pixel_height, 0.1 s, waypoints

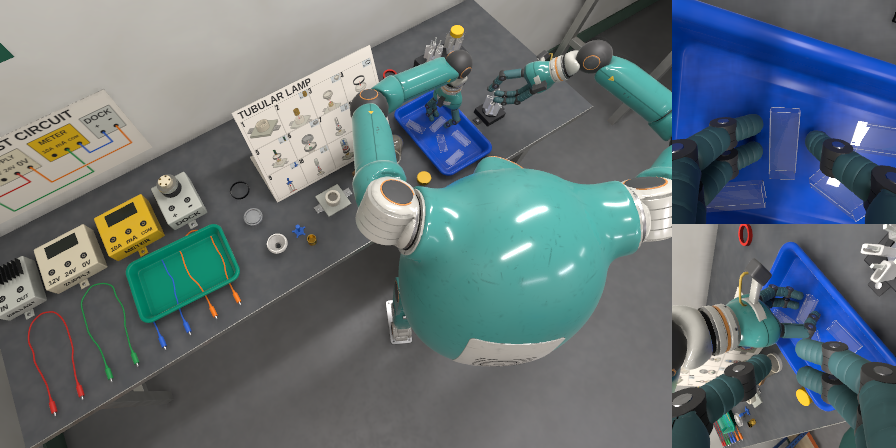R 403 883 758, -70 69 20, 67 72 -18, 18, tips 0 -18 146, 12 17 147, -12 17 146. L 287 1049 797, 0 100 1, 71 1 -71, 31, tips 0 25 146, 12 -24 147, -12 -24 147. Base. Camera 1074, -4 92 39, 100 5 0

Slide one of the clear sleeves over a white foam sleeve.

R496091191500500499499t500500500i500500500m500500500 L439120019500502499501t500500500i500499500m500500500 B500500500
